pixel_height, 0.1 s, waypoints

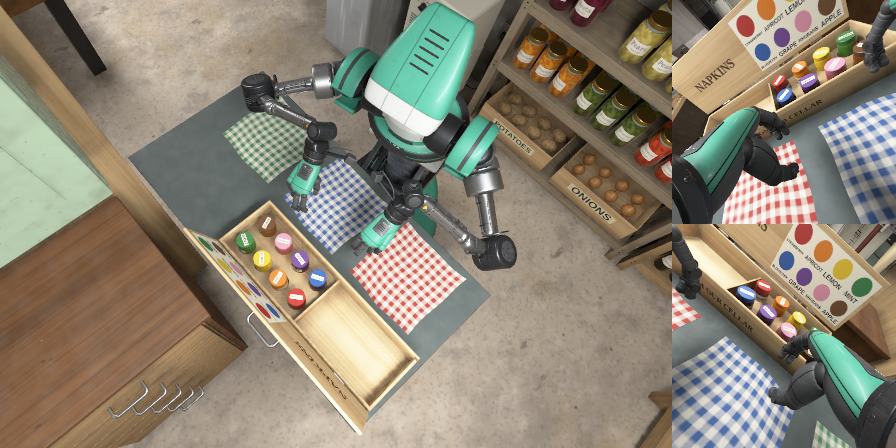R -24 1152 535, 7 99 -9, -56 -4 -83, 48, tips 15 15 124, 24 78 125, 6 78 126, -10 40 66, -21 39 60. L 137 1153 410, -10 99 3, 68 4 73, 46, tips 15 -16 124, 24 -77 125, 6 -78 126, -10 -41 66, -22 -39 60. Base. Camera 1264, 4 93 37, 100 -5 0

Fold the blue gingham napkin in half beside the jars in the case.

R310199111500502499499t500500500i500501500m500500500r500499499l500500499 L361238109502501499501t500500500i500500500m500501499r500501500l500500500 B500500500
